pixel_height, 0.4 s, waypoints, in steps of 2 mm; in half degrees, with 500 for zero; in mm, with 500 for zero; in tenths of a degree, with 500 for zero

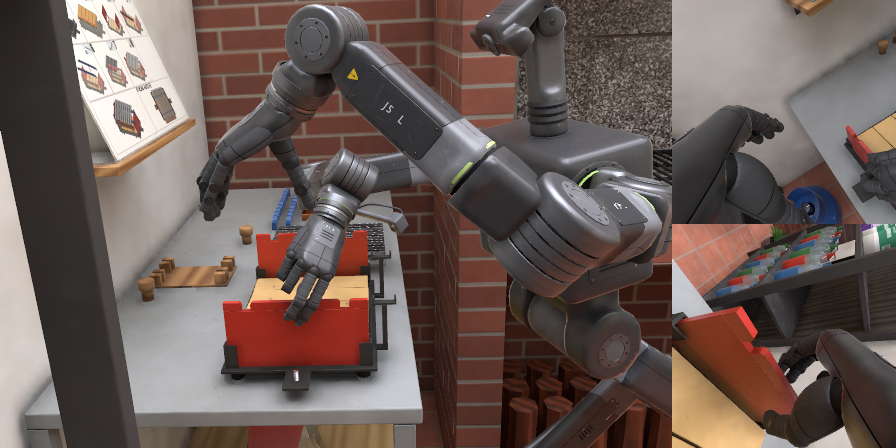R -78 422 886, -51 86 1, -3 0 -100, 38, tips 15 20 124, 24 74 126, 6 74 126, -10 40 66, -22 40 59. L -101 217 761, 5 98 19, 99 -3 -13, 96, tips 15 12 123, 21 -106 124, 4 -106 125, -13 -107 122, -28 -104 102. Base. Camera 1364, -1 31 95, 100 5 0

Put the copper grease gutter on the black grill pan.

R293267502500501500501t500500500i500500500m500500500r500500500l501499501 L262201573500500500500 B500500500
